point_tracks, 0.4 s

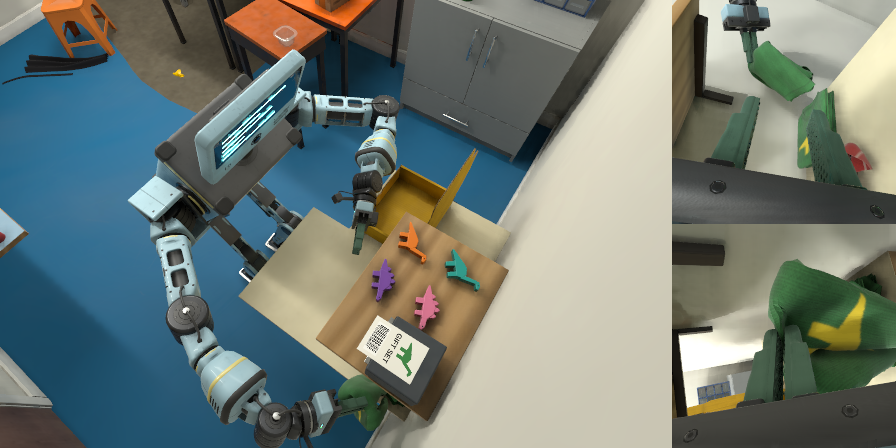R 57 412 872, 90 -1 44, -27 76 59, 4. L 60 67 1076, -17 92 -35, -6 35 94, 40. Base. Camera 1936, -3 -46 -89
0: (311.3, 415.1, 0.820)
1: (361.5, 400.2, 0.865)
2: (358.2, 405.3, 0.879)
10: (362.3, 208.4, 1.118)
11: (355.0, 249.9, 1.104)
12: (357.4, 243.8, 1.048)
base: (0.000, 0.000, 0.000)

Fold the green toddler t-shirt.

0: (306.7, 417.1, 0.816)
1: (354.7, 406.8, 0.873)
2: (351.3, 412.1, 0.882)
10: (362.4, 208.3, 1.118)
11: (355.1, 249.8, 1.104)
12: (357.5, 243.7, 1.048)
